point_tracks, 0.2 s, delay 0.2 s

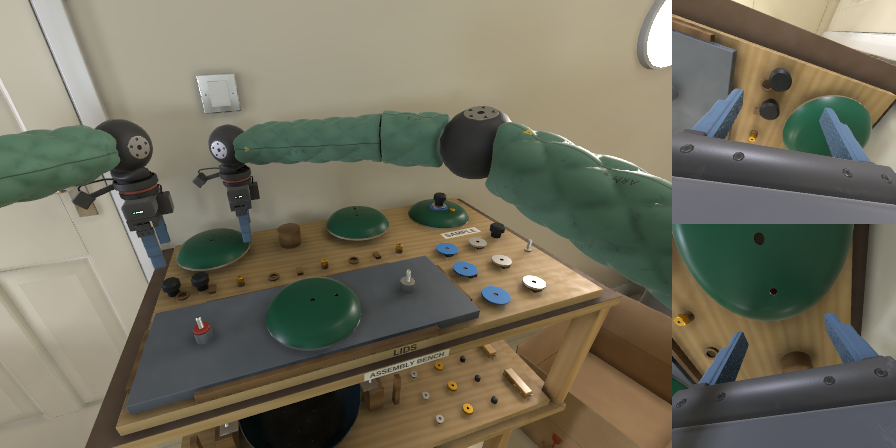R -226 9 780, 4 88 47, -28 -44 85, 90. L -354 50 625, 5 88 47, -37 -42 83, 90. Base. Camera 455, -4 -88 -47
0: (236.5, 181.8, 0.724)
1: (246.3, 237.0, 0.734)
2: (245.0, 217.4, 0.827)
10: (139.9, 192.9, 0.568)
11: (163.0, 235.6, 0.670)
12: (157.3, 262.1, 0.579)
base: (0.000, 0.000, 0.000)

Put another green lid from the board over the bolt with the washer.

0: (236.5, 181.9, 0.724)
1: (246.3, 237.1, 0.734)
2: (245.0, 217.4, 0.828)
10: (148.8, 189.3, 0.651)
11: (169.7, 227.2, 0.754)
12: (162.2, 250.2, 0.661)
